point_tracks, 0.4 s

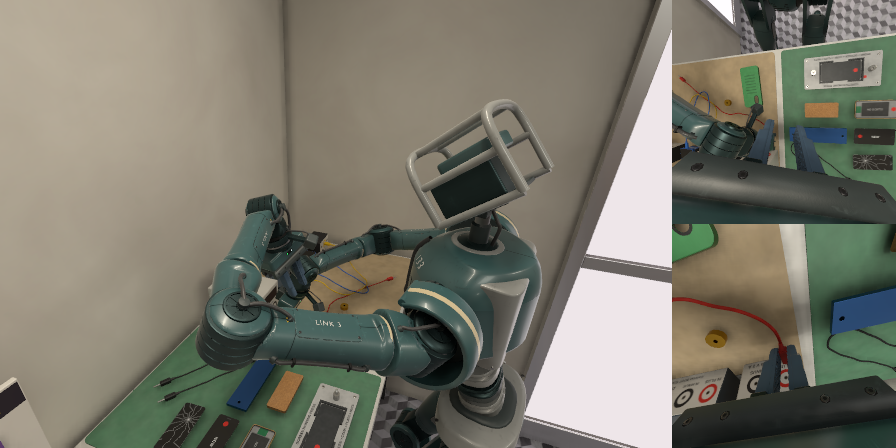R -159 290 1059, -35 80 49, -32 39 -86, 11. L -92 144 830, 26 82 52, -55 56 -62, 28. Base. Camera 775, 3 -90 -43
0: (293.9, 291.5, 1.000)
1: (284.3, 316.6, 1.072)
2: (279.7, 323.0, 1.045)
10: (278.5, 244.1, 0.768)
11: (289.3, 291.3, 0.815)
12: (302.1, 277.5, 0.844)
base: (0.000, 0.000, 0.000)

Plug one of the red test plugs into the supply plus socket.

0: (290.2, 288.6, 1.010)
1: (280.0, 314.7, 1.077)
2: (276.9, 318.8, 1.060)
10: (278.4, 244.0, 0.768)
11: (289.3, 291.3, 0.815)
12: (302.1, 277.5, 0.844)
